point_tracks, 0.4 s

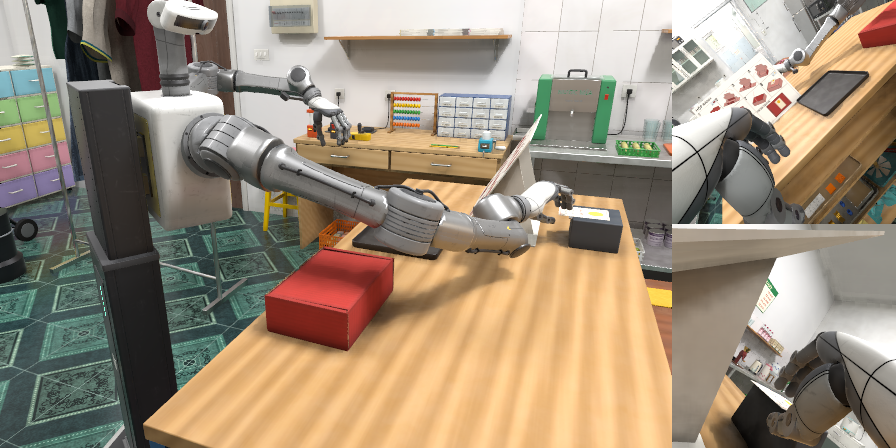R 545 -31 1286, 70 43 57, 53 -85 0, 27, tips 15 29 134, 24 73 135, 6 73 135, -11 73 132. L -15 -265 1658, 15 96 25, -77 -4 63, 59, tips 13 -13 134, 25 -88 135, 6 -88 135, -11 -89 131. Base. Camera 1366, -1 -94 -35
0: (530.9, 187.9, 1.217)
1: (549.0, 218.6, 1.286)
2: (559.0, 202.4, 1.286)
3: (0.015, 0.029, 0.134)
4: (0.024, 0.073, 0.135)
5: (0.006, 0.073, 0.135)
6: (-0.011, 0.073, 0.132)
10: (324.3, 102.5, 1.628)
11: (321.0, 141.2, 1.683)
12: (339.8, 139.7, 1.633)
13: (0.013, -0.013, 0.134)
14: (0.025, -0.088, 0.135)
15: (0.006, -0.088, 0.135)
16: (-0.011, -0.089, 0.131)
base: (0.000, 0.000, 0.000)

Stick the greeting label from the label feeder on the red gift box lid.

0: (540.3, 188.2, 1.224)
1: (557.8, 218.8, 1.293)
2: (567.9, 202.6, 1.293)
5: (0.006, 0.072, 0.135)
10: (324.4, 102.6, 1.628)
11: (321.0, 141.2, 1.683)
12: (339.8, 139.7, 1.633)
13: (0.012, -0.014, 0.134)
